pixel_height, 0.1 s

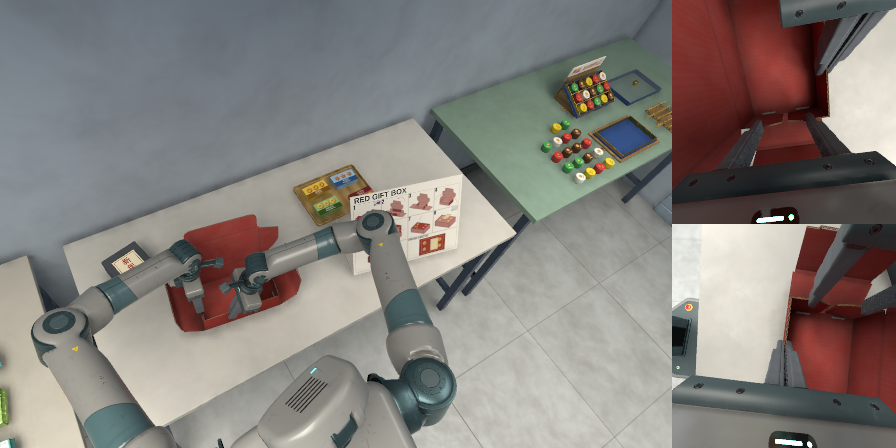R -152 1380 569, -31 94 -14, -39 0 92, 2. L -265 1355 608, 0 100 2, 39 2 -92, 80. Base. Camera 1438, 10 83 56, 99 -12 0

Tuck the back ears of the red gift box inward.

R232313053500502500498 L197297076498500499499 B500500500
